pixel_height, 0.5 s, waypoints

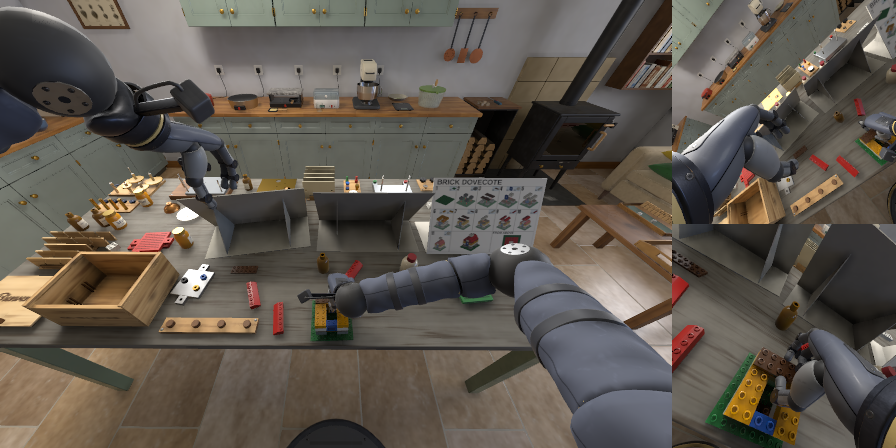R -16 638 347, -15 99 1, -5 -1 100, 16, tips 18 25 107, 18 67 108, 6 45 62, -10 43 56, -22 42 51. L -204 227 326, 0 100 0, -14 0 -99, 43, tips 15 -18 124, 23 -76 125, 6 -76 125, -10 -40 66, -21 -40 59. Base. Head 0 43. Camera 710, 0 68 73, 100 0 0

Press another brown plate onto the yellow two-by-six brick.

R330299063500500500485t500509496i502490496m500500500r500499500l500500500 L219191482500500499501t500500500i500500500m501501500r500500500l499500499 B500500500 E501500
